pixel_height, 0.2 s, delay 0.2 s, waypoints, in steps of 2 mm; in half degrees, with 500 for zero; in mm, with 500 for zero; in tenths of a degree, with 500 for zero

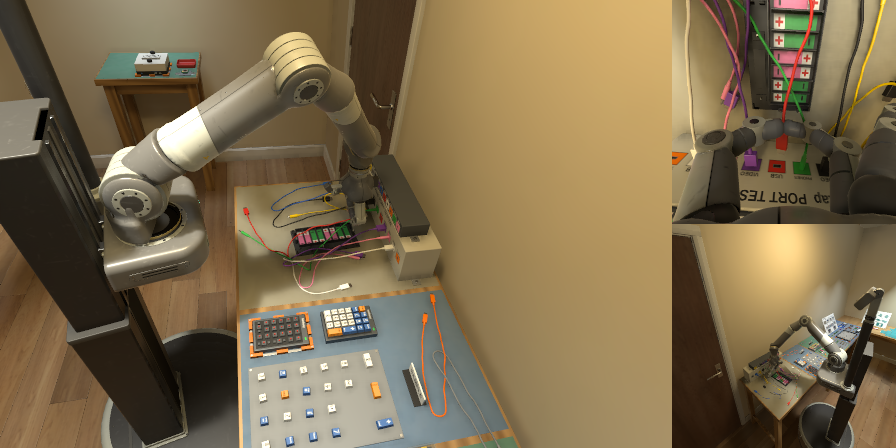R 110 840 940, 0 100 0, -26 0 97, 0, tips 0 -11 159, 30 124 157, 0 8 161, -30 127 155. Base. Camera 1716, 4 68 73, 100 -7 0

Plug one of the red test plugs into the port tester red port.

R337206463501435501500t500518487i500502499m500472478r500500500 B500500500
